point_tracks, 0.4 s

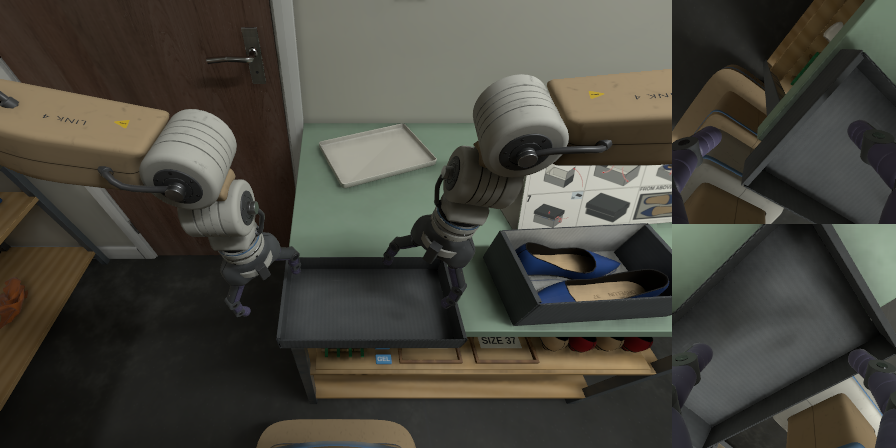R 143 97 535, -10 64 76, 76 55 -36, 103, tips 0 -62 148, 0 57 149. L -116 115 548, 8 56 82, 73 -59 34, 95, tips 0 56 146, 0 -55 147. Base. Head 0 50. Camera 1371, 0 -64 -77
0: (442.7, 237.0, 0.444)
1: (388.1, 257.9, 0.557)
2: (448.6, 301.3, 0.513)
3: (0.000, -0.062, 0.148)
4: (0.000, 0.057, 0.149)
10: (248.9, 255.4, 0.449)
11: (294.7, 267.0, 0.567)
12: (242.7, 309.8, 0.528)
13: (0.000, 0.056, 0.146)
14: (0.000, -0.055, 0.147)
base: (0.000, 0.000, 0.000)
head: (0.001, 0.871)

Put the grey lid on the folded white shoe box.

0: (466.9, 239.2, 0.449)
1: (409.3, 251.7, 0.572)
2: (462.2, 312.7, 0.507)
3: (0.000, -0.066, 0.146)
4: (0.000, 0.065, 0.147)
10: (243.2, 252.2, 0.451)
11: (286.5, 261.1, 0.573)
12: (247.9, 315.1, 0.520)
13: (0.000, 0.057, 0.146)
